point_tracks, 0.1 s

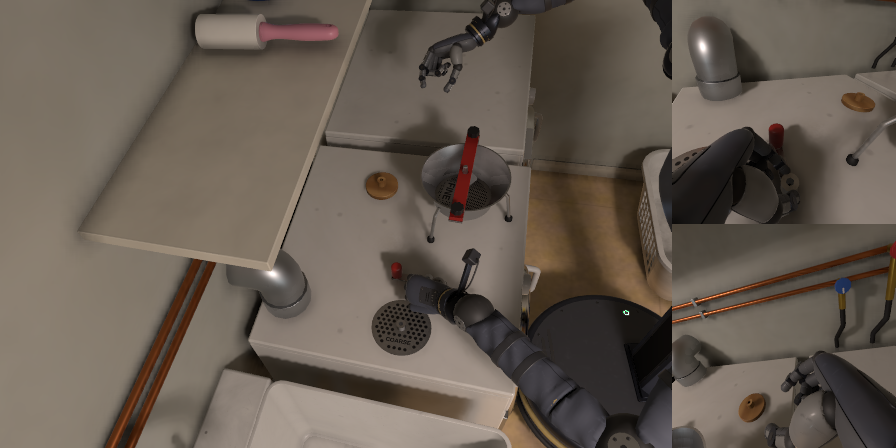R 240 -336 1262, -25 96 12, -90 -28 34, 27, tips 15 18 124, 15 75 125, 7 43 74, -10 40 66, -21 39 59. L 203 125 1172, 25 -6 97, 96 14 -24, 10, tips 15 -28 124, 16 -63 126, 6 -44 74, -10 -40 66, -21 -39 60. Base. Camera 1915, -13 -57 -81
0: (448.1, 33.7, 1.248)
1: (443.8, 85.5, 1.254)
2: (425.1, 81.9, 1.270)
3: (0.015, 0.018, 0.124)
4: (0.015, 0.075, 0.125)
5: (0.007, 0.043, 0.074)
6: (-0.010, 0.040, 0.066)
7: (-0.021, 0.039, 0.059)
10: (420.9, 288.0, 1.056)
11: (432.6, 279.8, 1.168)
12: (419.2, 277.5, 1.175)
13: (0.015, -0.028, 0.124)
14: (0.016, -0.063, 0.126)
15: (0.006, -0.044, 0.074)
16: (-0.010, -0.040, 0.066)
17: (-0.021, -0.039, 0.060)
base: (0.000, 0.000, 0.000)

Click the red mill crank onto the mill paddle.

0: (447.9, 33.8, 1.248)
1: (443.6, 85.5, 1.255)
2: (425.0, 82.0, 1.270)
5: (0.007, 0.044, 0.074)
10: (420.5, 288.2, 1.056)
11: (431.8, 279.7, 1.169)
12: (419.9, 277.7, 1.175)
13: (0.015, -0.030, 0.124)
14: (0.016, -0.057, 0.126)
